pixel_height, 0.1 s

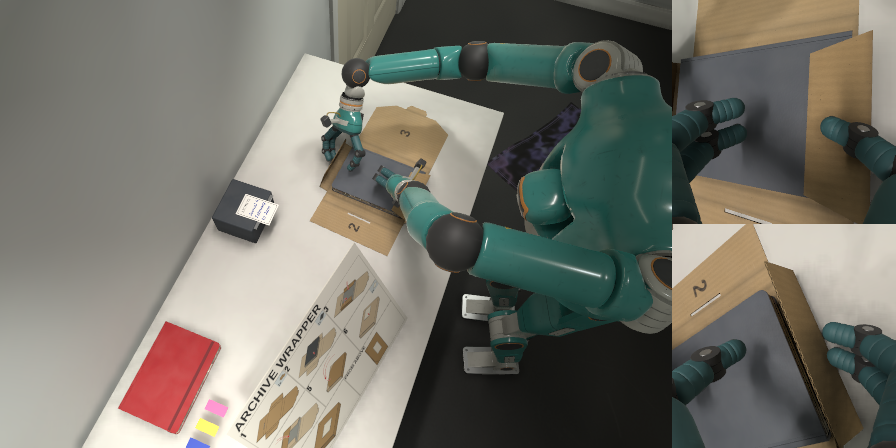R -8 1201 765, -17 78 -61, -64 38 67, 61, tips 0 -39 137, 12 37 138, -12 42 139. L 135 1194 693, -6 80 60, 83 37 -41, 58, tips 0 37 136, 12 -38 138, -12 -37 138. Base. Camera 1239, -2 90 44, 100 2 0

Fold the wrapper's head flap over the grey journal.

R342161045500500499485t500500499i500500499m500489499 L395185038500500501506t500507503i500501500m500500500 B500500500
